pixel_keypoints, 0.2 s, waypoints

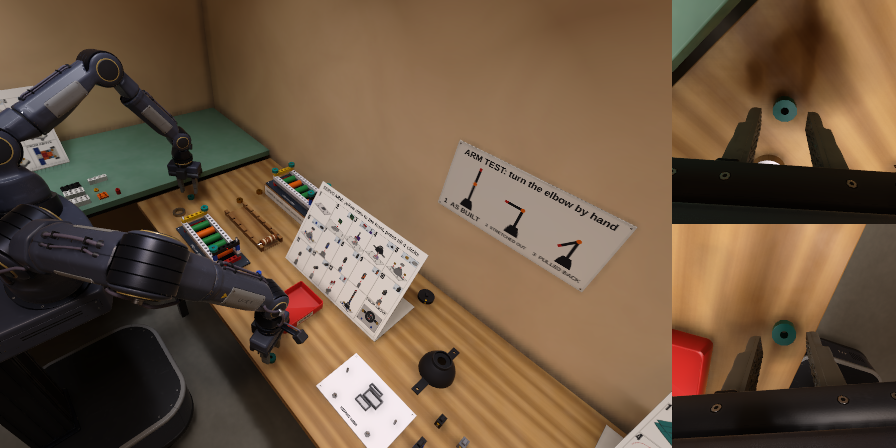R -169 332 947, -10 75 66, -40 57 -71, 41. L -576 -135 1424, -10 75 65, 99 10 3, 41. Base. Camera 930, 10 -75 -65

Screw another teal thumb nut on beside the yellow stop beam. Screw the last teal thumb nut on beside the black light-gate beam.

R434649501 L348408500
